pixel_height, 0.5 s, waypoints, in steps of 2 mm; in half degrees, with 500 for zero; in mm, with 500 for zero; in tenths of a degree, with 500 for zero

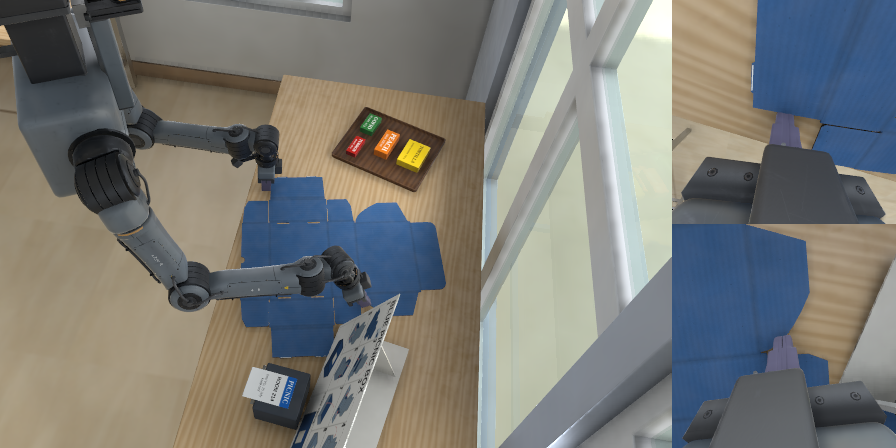R 144 1527 809, 41 91 -2, 14 -8 -99, 0. L -148 1531 1202, -5 100 0, 5 0 -100, 0. Base. Camera 2324, 4 82 57, 100 -4 0

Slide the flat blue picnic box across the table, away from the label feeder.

R360303392499500503505 L266185396500500499501 B500500500
